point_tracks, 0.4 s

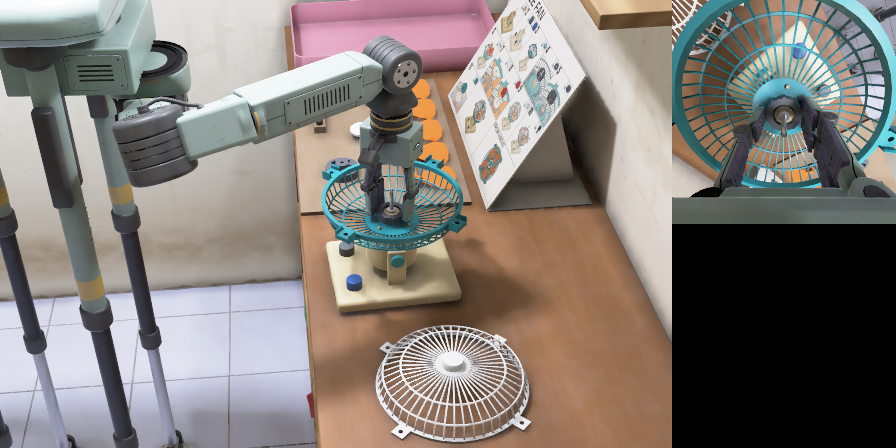R 87 -31 1621, 3 81 59, -86 -28 42, 46. Base. Camera 1084, -3 -81 -59
0: (390.4, 138.5, 1.550)
1: (409.0, 209.1, 1.607)
2: (372.2, 198.0, 1.635)
base: (0.000, 0.000, 0.000)

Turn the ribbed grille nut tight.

0: (390.4, 138.5, 1.550)
1: (411.9, 210.0, 1.605)
2: (369.4, 197.2, 1.637)
